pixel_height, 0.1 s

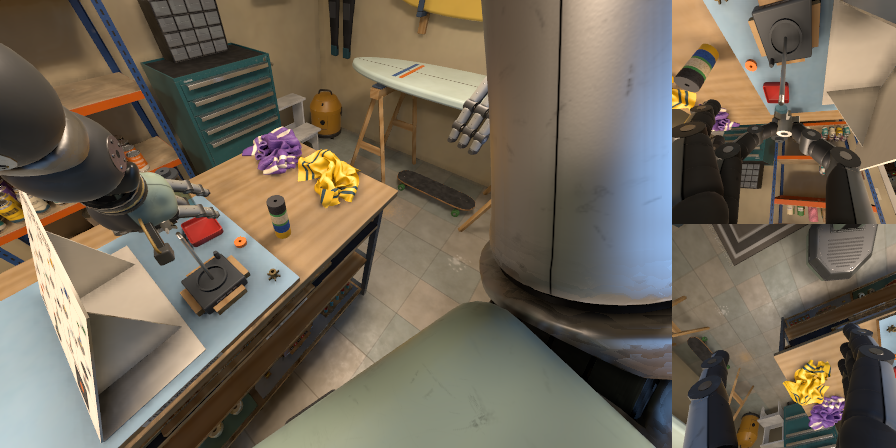R 288 217 425, 0 100 0, -87 0 -50, 126, tips 0 -75 145, 23 74 147, 0 74 147, -23 74 147. L -301 311 285, -31 84 45, -83 0 -56, 12, tips 0 17 144, 23 -78 145, 0 -13 146, -23 -79 145. Base. Camera 579, 0 75 66, 100 0 0

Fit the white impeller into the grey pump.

R492128362500500500500 L169220263500498500488t500492497i500500500m500511495r500500500 B500500500
